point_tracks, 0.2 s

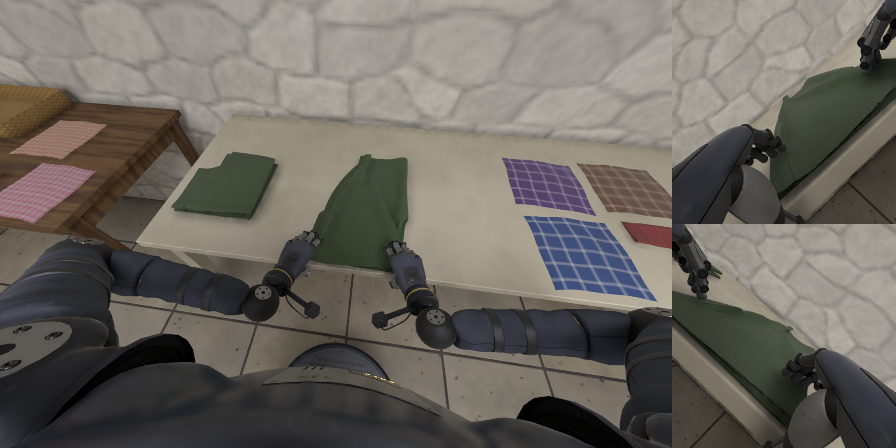R 152 117 631, -6 11 99, -11 -99 10, 85, tips 15 -3 124, 21 96 125, 4 96 125, -13 97 122, -27 94 107. L -66 93 648, 19 14 97, -34 94 -7, 85, tips 15 3 125, 21 -97 125, 4 -96 125, -12 -97 122, -27 -96 107. Base. Head 8 55. Camera 1394, 0 -57 -82
0: (404.8, 268.7, 0.512)
1: (391.4, 283.6, 0.626)
2: (386.5, 246.1, 0.636)
3: (0.015, -0.003, 0.124)
4: (0.021, 0.096, 0.125)
5: (0.004, 0.096, 0.125)
6: (-0.013, 0.097, 0.122)
7: (-0.027, 0.094, 0.107)
10: (297.5, 255.1, 0.531)
11: (305.9, 272.3, 0.644)
12: (318.4, 237.9, 0.651)
13: (0.015, 0.003, 0.125)
14: (0.021, -0.097, 0.125)
15: (0.004, -0.096, 0.125)
16: (-0.012, -0.097, 0.122)
17: (-0.027, -0.096, 0.107)
base: (0.000, 0.000, 0.000)
head: (0.140, 0.959)

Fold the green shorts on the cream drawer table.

0: (404.6, 266.9, 0.518)
1: (391.9, 284.5, 0.629)
2: (386.3, 244.5, 0.643)
3: (0.015, -0.007, 0.124)
4: (0.021, 0.101, 0.125)
5: (0.004, 0.101, 0.125)
6: (-0.013, 0.102, 0.122)
7: (-0.028, 0.100, 0.104)
10: (298.2, 254.0, 0.536)
11: (305.5, 273.3, 0.648)
12: (319.0, 236.7, 0.658)
13: (0.015, 0.007, 0.125)
14: (0.021, -0.101, 0.125)
15: (0.004, -0.101, 0.125)
16: (-0.013, -0.101, 0.122)
17: (-0.027, -0.101, 0.104)
head: (0.138, 0.959)
